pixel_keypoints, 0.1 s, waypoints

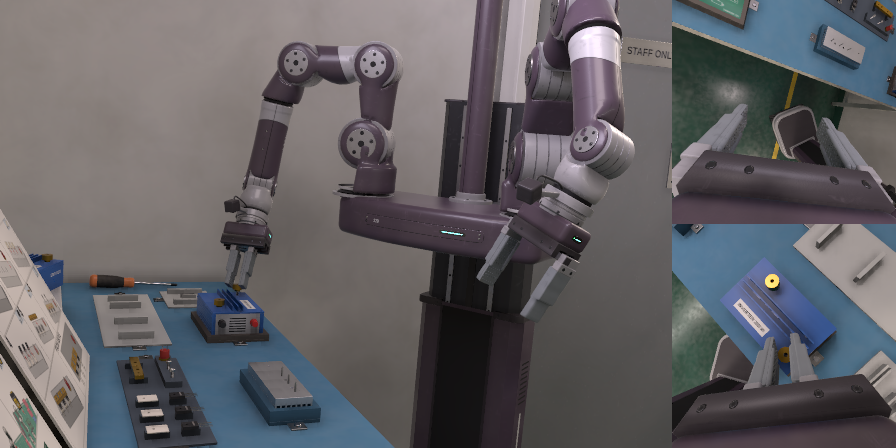R -205 118 1565, -18 91 -37, -97 -10 22, 19. L 236 93 1030, -50 85 17, -39 -39 83, 94. Base. Camera 431, 7 -99 -14

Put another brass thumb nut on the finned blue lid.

R413508499407588501394586500 L719488500 B500501500
